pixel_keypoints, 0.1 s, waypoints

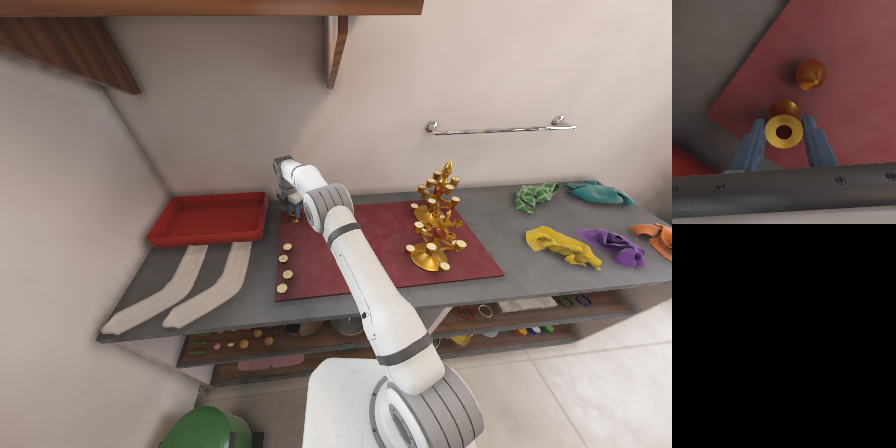R -182 -45 957, 0 71 70, 80 42 -43, 35. Base. Camera 691, 0 -71 -70

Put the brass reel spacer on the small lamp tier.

R454442479455476473459479489 B501500500
